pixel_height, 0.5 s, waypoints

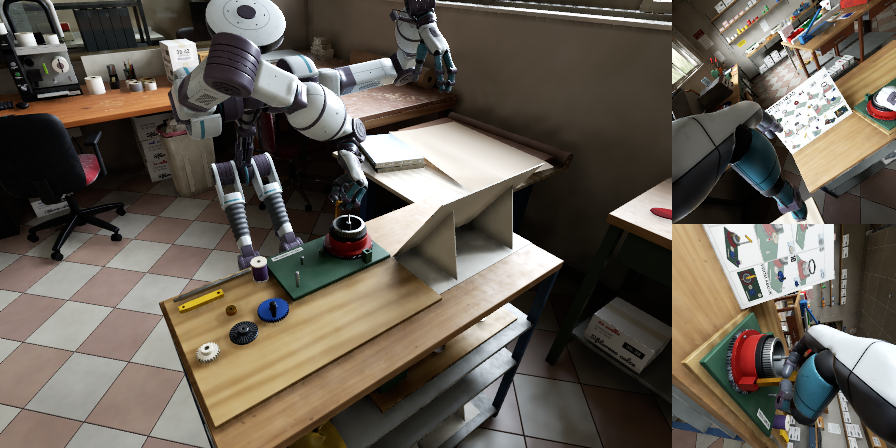R 4 612 995, -54 70 -46, 57 -10 -81, 0, tips 24 44 133, 29 67 135, 9 56 78. L 305 322 1308, 0 100 0, -49 0 87, 119, tips 21 14 152, 30 -130 154, 6 -130 154. Base. Camera 746, 0 56 83, 100 0 0

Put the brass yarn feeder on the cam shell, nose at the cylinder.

R333208130483504500500t502508497i500493495m500499500 L428081423 B500500500
